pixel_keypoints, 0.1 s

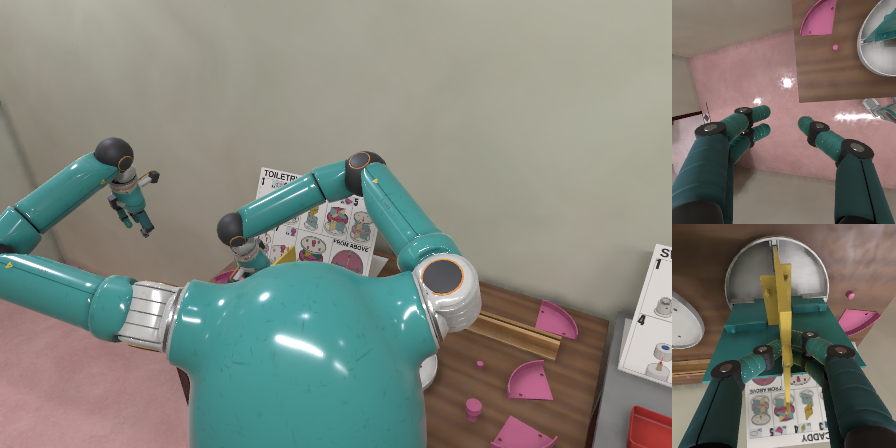R -176 145 1269, 16 56 81, -88 -29 38, 0, tips 0 -8 145, 12 8 146, -12 8 146. L -469 5 1217, -10 61 79, 74 57 -35, 30, tips 0 24 146, 12 -23 147, -12 -23 147. Base. Camera 1753, -3 -84 -55

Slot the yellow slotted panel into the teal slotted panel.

R415554505433592505426588505t500526484i500479489m500478488 L292452500308509501298494499t500500500i500500500m500500500 B500500500
